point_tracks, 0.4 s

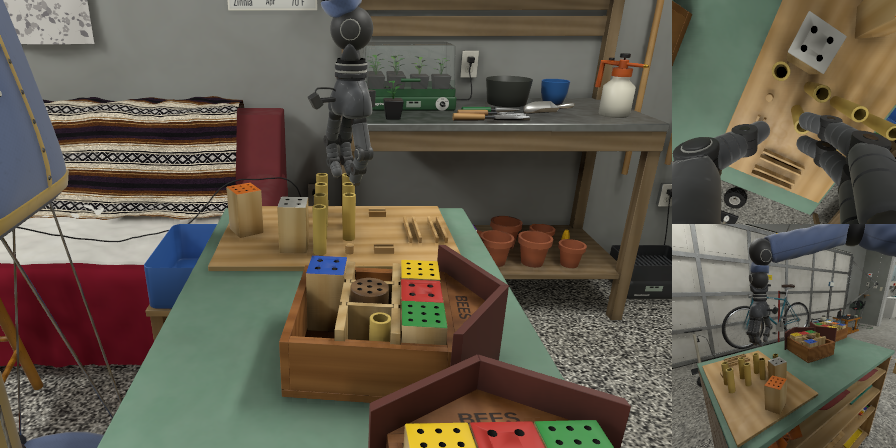R 26 -106 1075, -1 93 38, -40 -35 85, 32, tips 0 -28 176, 15 26 178, -15 27 178. Base. Camera 1319, 0 -92 -38
0: (349.5, 108.1, 1.030)
1: (354.1, 172.8, 1.053)
2: (342.9, 165.8, 1.097)
3: (0.000, -0.028, 0.176)
4: (0.015, 0.026, 0.178)
5: (-0.015, 0.027, 0.178)
base: (0.000, 0.000, 0.000)

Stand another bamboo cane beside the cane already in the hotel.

0: (348.0, 116.5, 1.066)
1: (352.8, 178.8, 1.090)
2: (341.9, 171.7, 1.134)
